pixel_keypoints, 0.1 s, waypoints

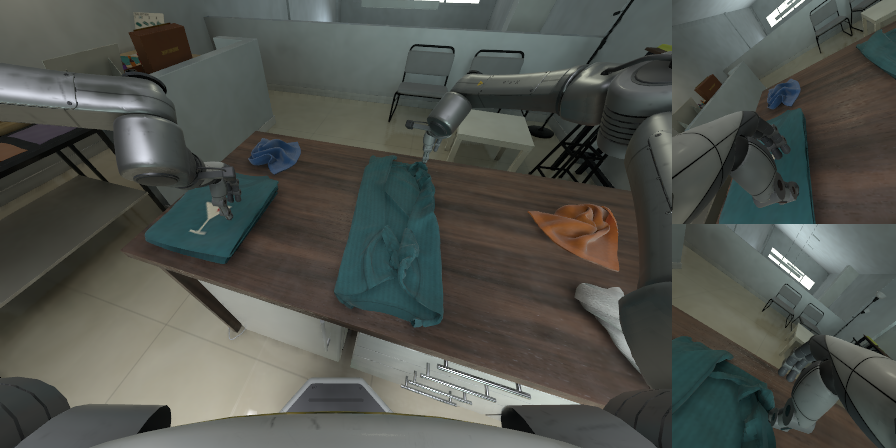R 316 -248 787, 6 55 84, 38 -79 49, 49, tips 13 18 134, 25 83 135, 6 84 135, -11 84 131. L -250 -45 537, 0 66 75, 13 75 -65, 42, tips 14 -21 134, 25 -80 136, 7 -80 135, -11 -81 131. Base. Head 0 49. Camera 1378, 0 -66 -75

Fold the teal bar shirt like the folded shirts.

R597352521585406521588390515t500500500i500500500r500500500 L374406501393487497398456505t500501500i500500500m500500500r500500500 B500500500 E504498
